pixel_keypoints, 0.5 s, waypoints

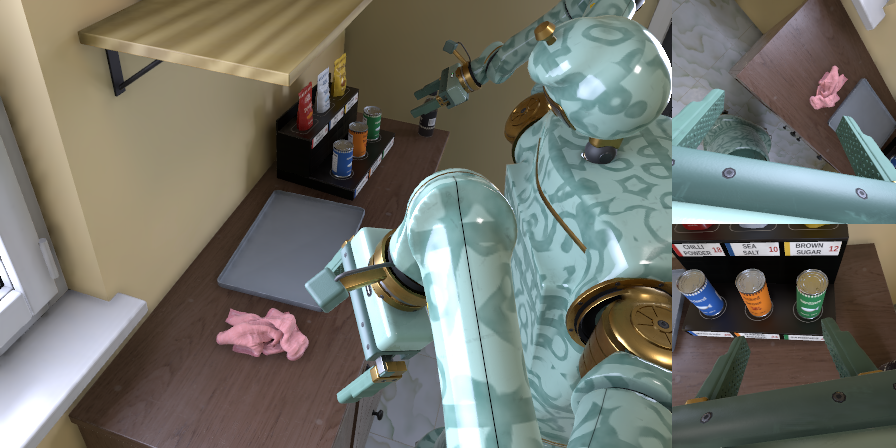R 201 -295 1367, -78 32 54, 20 -69 70, 71. L 3 115 575, -43 55 71, -20 -83 52, 110. Base. Camera 1609, 5 -77 -63

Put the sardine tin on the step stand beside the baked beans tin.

R636280508592331499592305504 L561581500490582500516759500 B500500500
